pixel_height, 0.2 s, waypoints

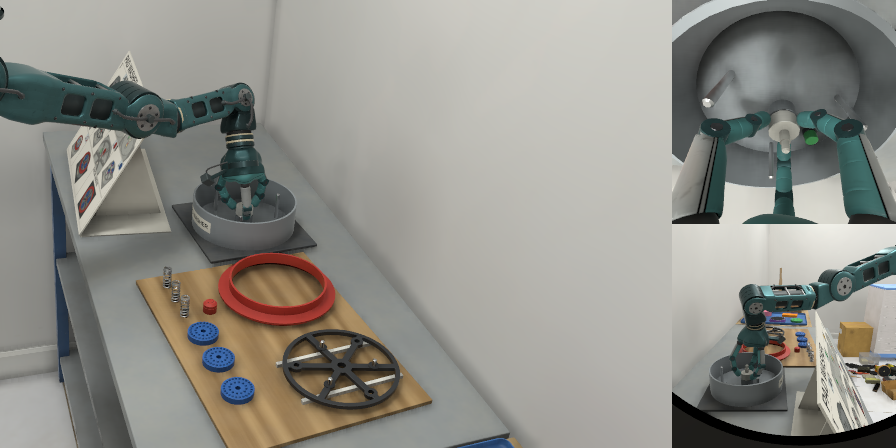R -86 887 1619, 10 97 20, -24 -17 95, 37, tips 0 -27 152, 23 13 152, -23 13 153. Base. Camera 945, 7 49 87, 99 -13 0

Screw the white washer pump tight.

R244205057501465500504t500498500i501501500m500501500 B500500500
